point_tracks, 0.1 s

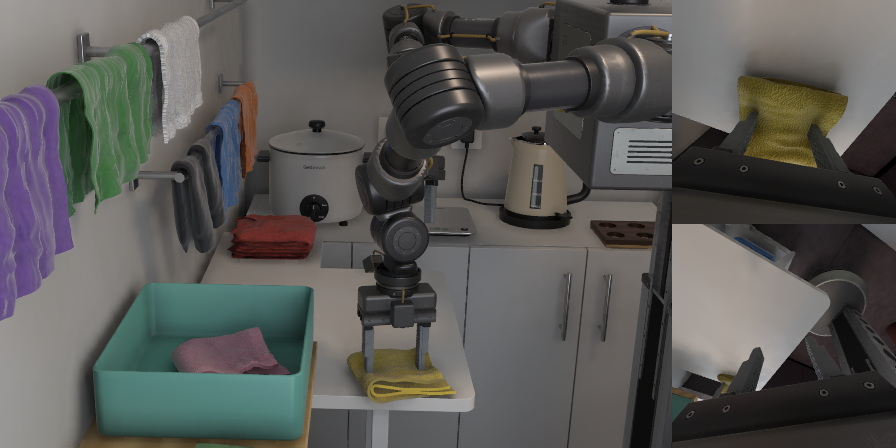R 156 -14 1775, -2 100 -1, 78 2 63, 60. L 89 212 1395, -1 95 30, 98 -4 17, 70. Base. Camera 645, 1 -95 -30
0: (416.2, 154.1, 1.777)
1: (400.3, 215.3, 1.750)
2: (430.0, 216.3, 1.800)
10: (396.2, 288.4, 1.359)
11: (421.9, 359.8, 1.403)
12: (364.9, 363.7, 1.387)
base: (0.000, 0.000, 0.000)

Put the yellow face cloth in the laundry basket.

0: (416.2, 154.0, 1.776)
1: (400.3, 215.3, 1.750)
2: (430.0, 216.3, 1.800)
10: (396.4, 293.5, 1.345)
11: (423.3, 367.7, 1.382)
12: (364.1, 367.1, 1.381)
